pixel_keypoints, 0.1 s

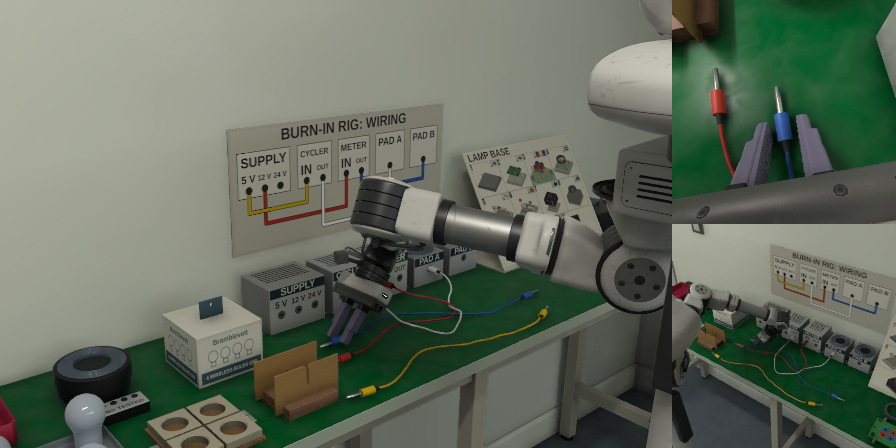R 7 219 1403, -47 87 -17, -67 -22 71, 26. Base. Camera 637, 0 -96 -29

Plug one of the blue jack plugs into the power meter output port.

R531584500505667506499661493 B500500500
